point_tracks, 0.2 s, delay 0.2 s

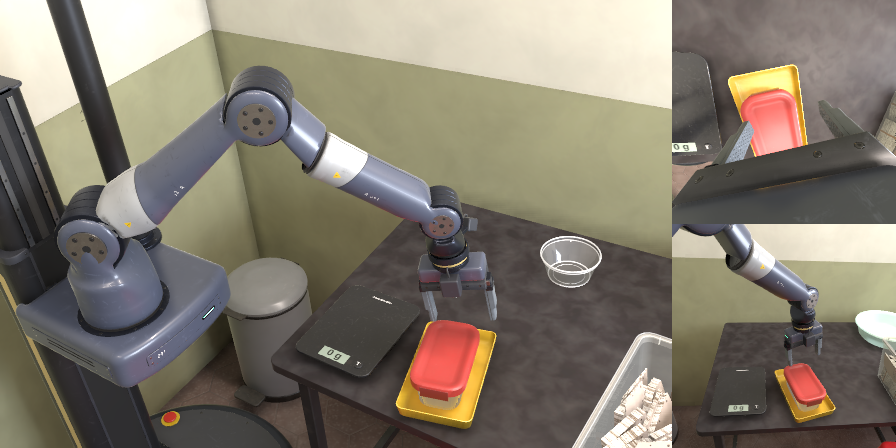R 225 157 1372, 26 79 56, 94 -6 -34, 96. Camera 1069, -11 -81 -58
0: (449.7, 260.1, 1.305)
1: (429.6, 312.1, 1.392)
2: (494.2, 310.7, 1.352)

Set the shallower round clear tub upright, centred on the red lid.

0: (465.2, 240.8, 1.372)
1: (466.2, 292.6, 1.452)
2: (513.7, 277.2, 1.421)
